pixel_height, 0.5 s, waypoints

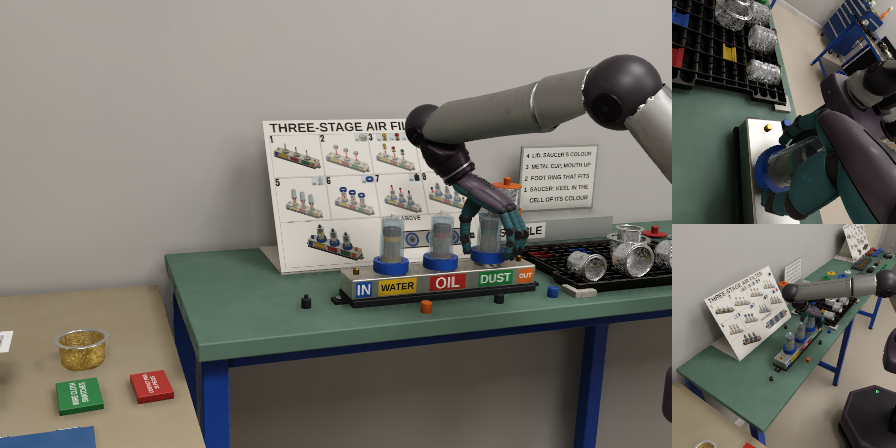R 271 338 1245, 0 100 0, 96 0 -26, 59, tips 15 10 124, 22 83 125, 4 85 125, -13 77 121, -28 81 109. Base. Camera 409, 0 23 97, 100 -2 0

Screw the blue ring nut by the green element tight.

R487246075500404500506t500498500i499503500m500503500r500510500l501507500 B500500500
